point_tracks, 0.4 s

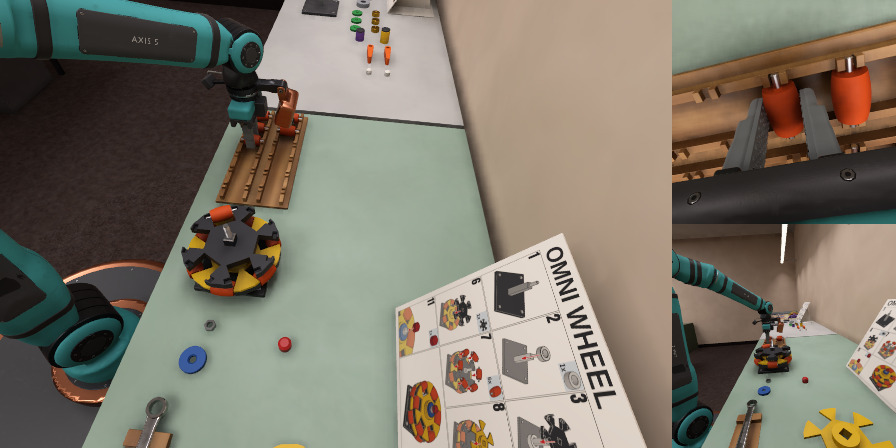R -207 -211 841, -5 60 80, 9 -79 60, 27. Camera 581, 5 -60 -80
0: (243.5, 93.8, 0.745)
1: (249.0, 143.9, 0.826)
2: (253.6, 131.7, 0.855)

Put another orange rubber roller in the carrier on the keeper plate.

0: (242.6, 88.9, 0.736)
1: (249.7, 136.4, 0.825)
2: (251.7, 131.2, 0.837)
